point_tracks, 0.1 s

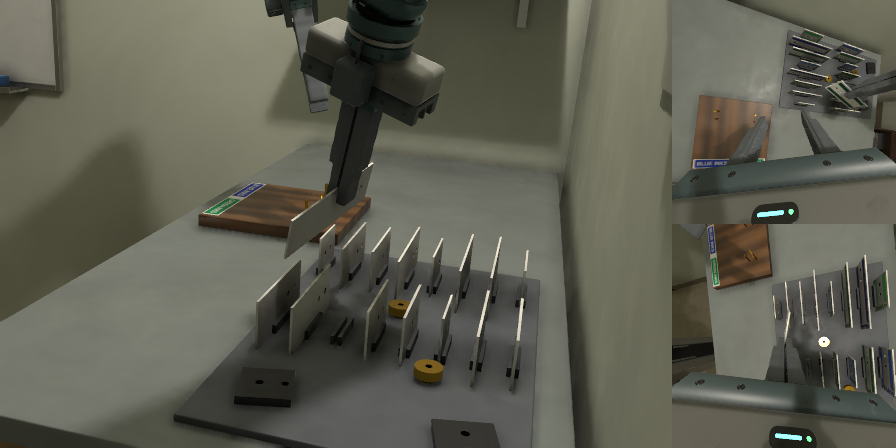R 7 -37 786, -19 77 60, 81 47 -35, 1. L -24 -167 980, 19 98 -2, 1 -2 -100, 63. Base. Camera 338, 6 -95 -30
0: (365.8, 88.6, 0.713)
1: (333.3, 183.5, 0.789)
2: (349.6, 192.6, 0.782)
10: (299.8, 8.9, 0.982)
11: (316.5, 90.8, 0.938)
12: (317.2, 102.8, 1.021)
base: (0.000, 0.000, 0.000)

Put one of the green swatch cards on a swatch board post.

0: (361.6, 86.4, 0.728)
1: (329.3, 161.0, 0.823)
2: (341.6, 172.6, 0.816)
10: (303.8, 4.1, 0.951)
11: (334.8, 78.3, 0.895)
12: (329.3, 100.4, 0.977)
